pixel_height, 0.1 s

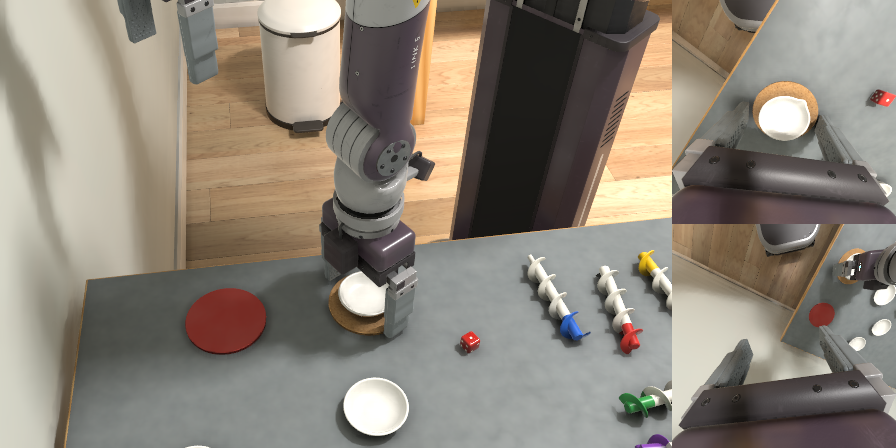R -164 378 624, 0 100 0, 70 0 -71, 94. L 31 627 513, 0 100 1, 62 0 -78, 94. Camera 647, 0 71 71, 100 0 0

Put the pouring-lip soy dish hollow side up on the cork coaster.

R170045269500500500500 L365292020500500500500
